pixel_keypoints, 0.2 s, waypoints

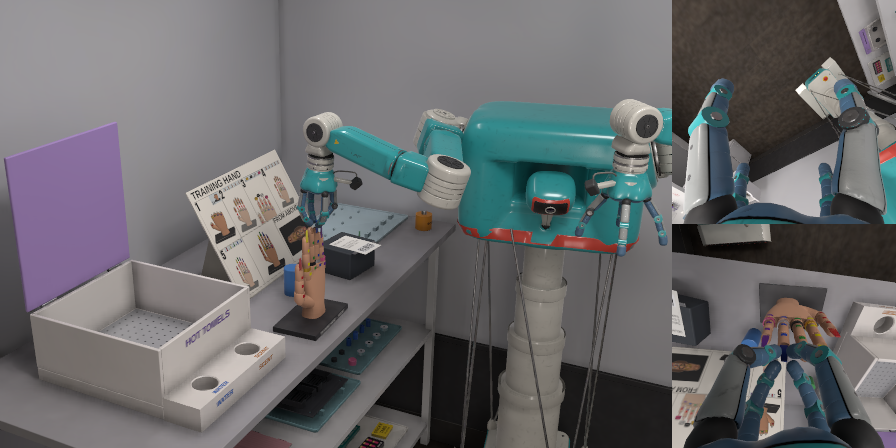R -45 -8 1913, -8 93 37, -91 9 -42, 13, tips 0 -13 123, 13 0 123, 0 13 123, -14 0 123. L 521 21 1543, 0 93 36, -96 -11 27, 126, tips 0 73 123, 73 0 123, 0 -73 123, -73 0 123. Base. Camera 921, 0 -93 -36

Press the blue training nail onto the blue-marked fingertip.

R480417500485491499474493500t500500500i500500500m500500500r500500500 L790422500
